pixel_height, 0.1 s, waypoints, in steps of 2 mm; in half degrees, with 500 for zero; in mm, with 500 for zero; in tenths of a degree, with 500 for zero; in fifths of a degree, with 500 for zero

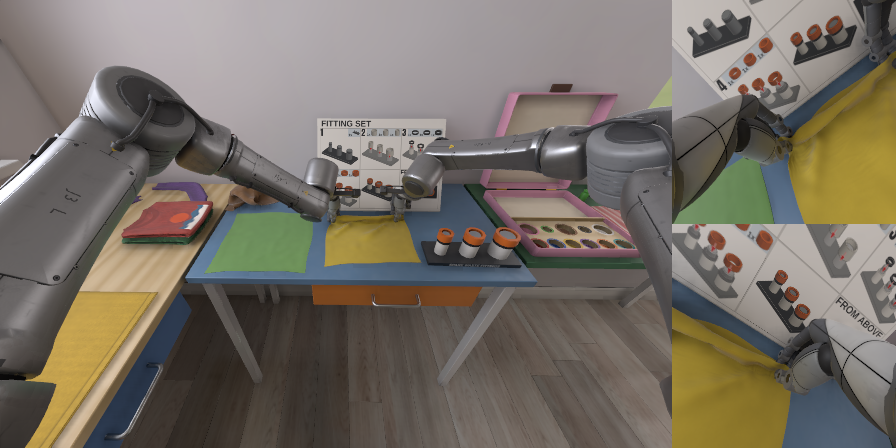R 196 480 641, 0 100 1, 7 -1 100, 0, tips 18 46 132, 25 62 134, 6 60 133, -11 46 60. L -11 479 632, 0 100 0, -7 0 -100, 0, tips 19 -52 131, 29 -60 136, 5 -54 133, -11 -47 60. Base. Head 0 38. Camera 1256, 0 62 78, 100 0 0

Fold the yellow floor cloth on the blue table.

R396214393500500500500t500504499i499497499m500499499r500500500 L332216392500500500500t504466478i491524489m500517490r500500500 B500500500 E497502
